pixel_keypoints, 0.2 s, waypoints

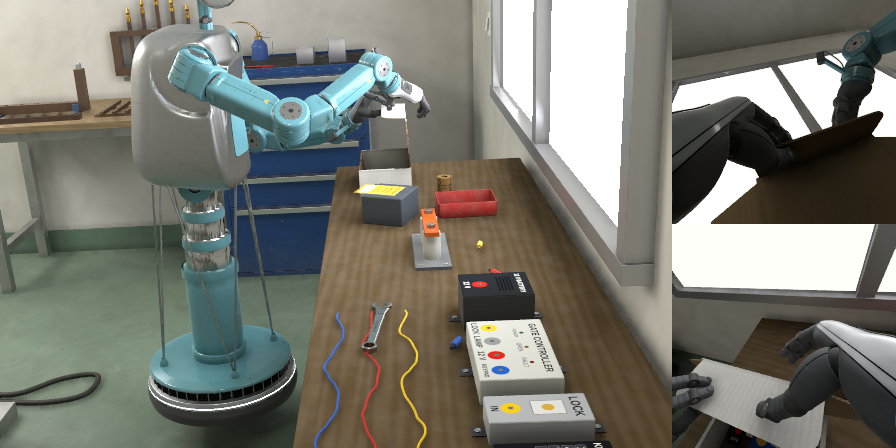R 194 -323 2410, -7 43 90, 99 14 1, 69, tips 15 5 125, 21 89 125, 4 89 125. L 152 -340 2510, 79 24 -56, -6 94 33, 0, tips 15 -42 124, 21 -55 125, 4 -56 125. Base. Camera 713, -6 -94 -32

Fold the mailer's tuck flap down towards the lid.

R574298502555331502580337502t500510500i500490500m500490500 L519320501551335501552325501t501501499i500497501m501501500 B500500500
